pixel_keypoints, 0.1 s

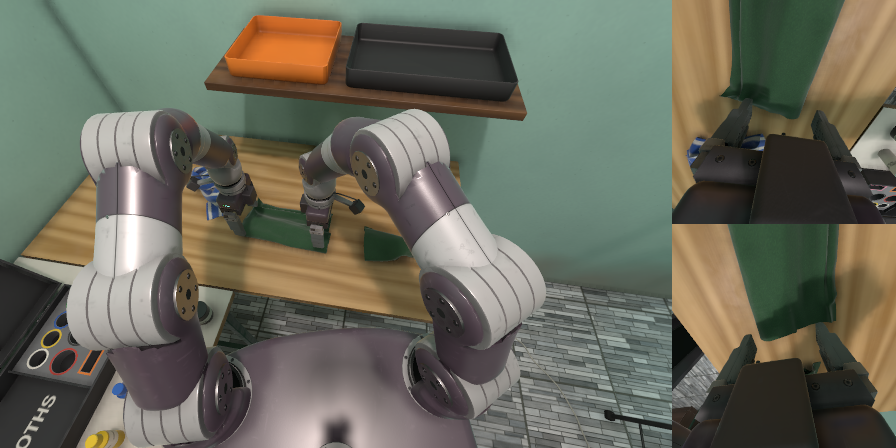R -36 10 765, -1 55 83, 17 -82 55, 86. L -241 -20 785, 0 56 83, -17 81 -56, 86. Base. Head -6 56. Camera 1460, 0 -56 -83

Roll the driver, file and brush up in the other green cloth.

R489464495486532495493482496 L392443498398512498412465499 B500500500 E501500
